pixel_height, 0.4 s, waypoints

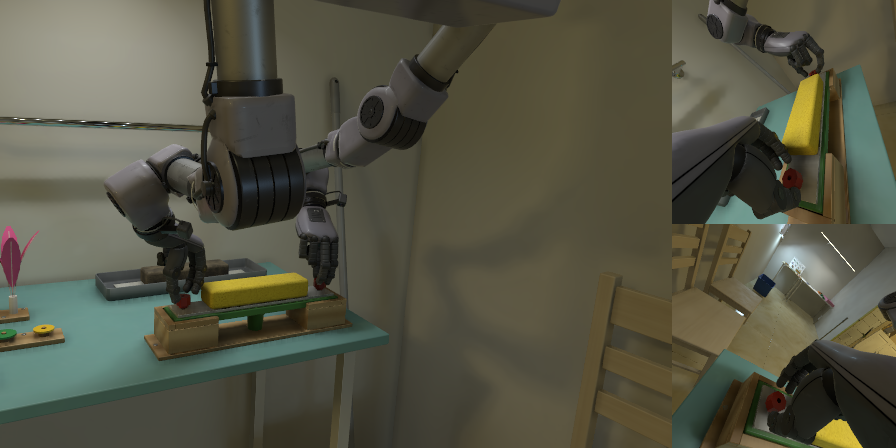R -8 329 1081, -4 100 -8, 33 -7 -94, 32, tips 15 23 124, 23 70 125, 5 70 126, -11 40 65, -27 38 59. L -244 328 930, -2 100 8, -34 7 -94, 31, tips 15 -24 124, 23 -70 126, 5 -70 125, -11 -40 66, -27 -38 59. Base. Camera 431, 1 20 98, 100 -7 0

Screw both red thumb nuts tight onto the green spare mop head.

R319278094500475499500t500500500i500501500m500500500r500500500l500500500 L183294094501477501499t500500500i500500500m500500500r500500500l500500500
